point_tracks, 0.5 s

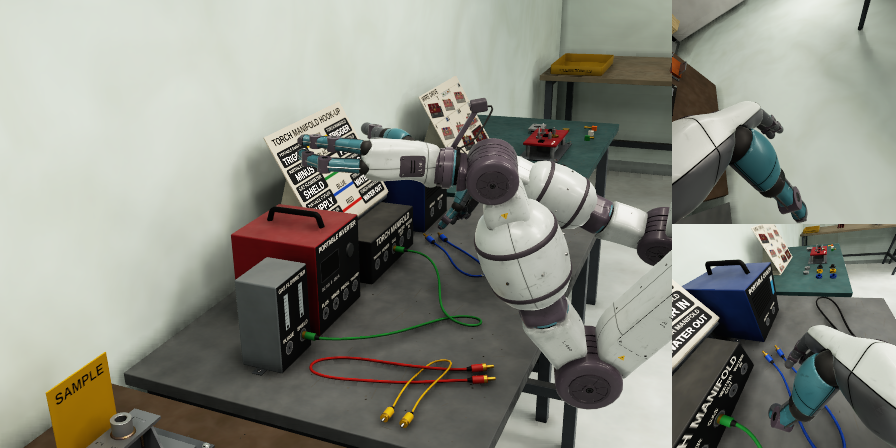R 303 -8 2117, -54 75 39, 45 -14 88, 46, tips 21 13 152, 21 104 154, 9 54 92. L 6 -140 1288, -71 -32 63, 71 -27 66, 119, tips 21 14 152, 30 -130 154, 6 -130 154. Base. Camera 881, -4 -93 -36
0: (475.6, 185.6, 2.071)
1: (444.2, 221.5, 2.088)
2: (452.1, 218.3, 2.146)
3: (0.021, 0.013, 0.152)
4: (0.021, 0.104, 0.154)
5: (0.009, 0.054, 0.092)
10: (394.2, 156.2, 1.212)
11: (367.7, 128.9, 1.334)
12: (307.6, 145.4, 1.242)
13: (0.021, 0.014, 0.152)
14: (0.030, -0.130, 0.154)
15: (0.006, -0.130, 0.154)
base: (0.000, 0.000, 0.000)

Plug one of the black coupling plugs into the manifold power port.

0: (489.8, 175.1, 2.122)
1: (464.4, 213.5, 2.115)
2: (463.1, 209.2, 2.181)
3: (0.022, 0.011, 0.153)
4: (0.022, 0.103, 0.155)
5: (0.009, 0.055, 0.092)
10: (394.3, 156.3, 1.212)
11: (367.7, 129.0, 1.334)
12: (307.6, 145.6, 1.242)
13: (0.021, 0.013, 0.152)
